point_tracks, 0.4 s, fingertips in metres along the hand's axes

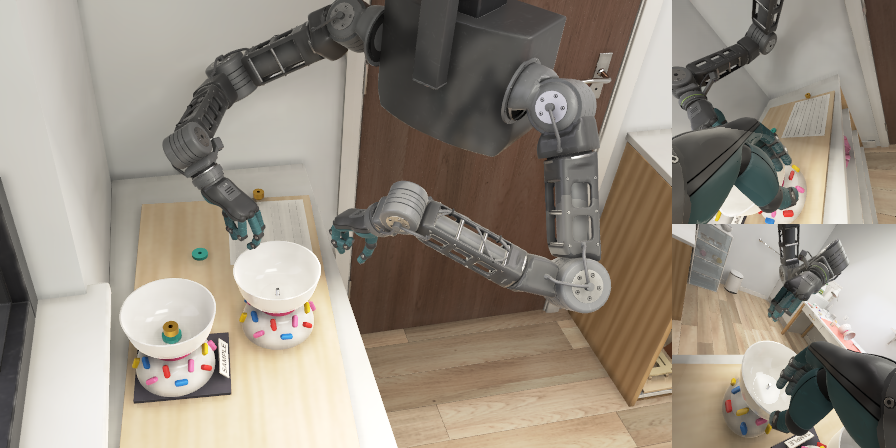R -190 28 1494, 1 80 60, 85 31 -43, 30, tips 15 25 125, 24 69 125, 6 70 126, -10 40 66. L 35 56 1466, -10 74 66, 73 51 -46, 30, tips 15 -25 124, 23 -69 126, 6 -69 125, -10 -40 66. Base. Camera 1183, 4 -78 -63
0: (237.2, 188.1, 1.422)
1: (233.2, 232.8, 1.504)
2: (252.4, 240.4, 1.483)
3 thumb: (0.015, 0.025, 0.125)
4 index: (0.024, 0.069, 0.125)
5 middle: (0.006, 0.070, 0.126)
6 ring: (-0.010, 0.040, 0.066)
10: (359.3, 205.9, 1.387)
11: (361.4, 257.4, 1.455)
12: (343.1, 244.5, 1.478)
13 thumb: (0.015, -0.025, 0.124)
14 index: (0.023, -0.069, 0.126)
15 middle: (0.006, -0.069, 0.125)
16 ring: (-0.010, -0.040, 0.066)
base: (0.000, 0.000, 0.000)

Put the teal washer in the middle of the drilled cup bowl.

0: (224.1, 196.0, 1.400)
1: (220.5, 241.1, 1.482)
2: (240.7, 248.5, 1.461)
3 thumb: (0.015, 0.025, 0.124)
5 middle: (0.006, 0.070, 0.125)
10: (359.3, 206.0, 1.387)
11: (361.3, 257.5, 1.455)
12: (343.0, 244.6, 1.477)
14 index: (0.023, -0.070, 0.125)
15 middle: (0.006, -0.070, 0.125)
16 ring: (-0.010, -0.040, 0.065)
base: (-0.025, 0.018, -0.038)
